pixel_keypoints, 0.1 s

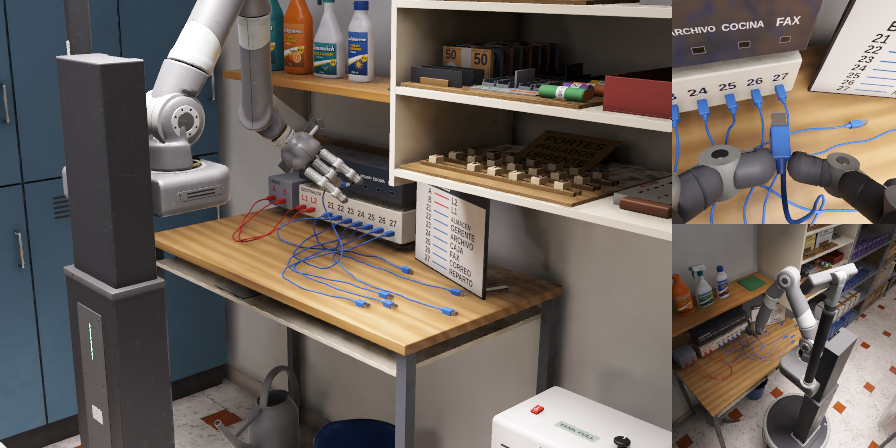R -1 -104 2327, 70 62 36, 35 14 -92, 7, tips 0 -18 159, 30 95 176, 0 13 160, -30 95 176. Camera 1544, 0 -96 -27

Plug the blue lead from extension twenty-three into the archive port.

R466395510495437513497438517t500513492i500501500m500482489r500500500
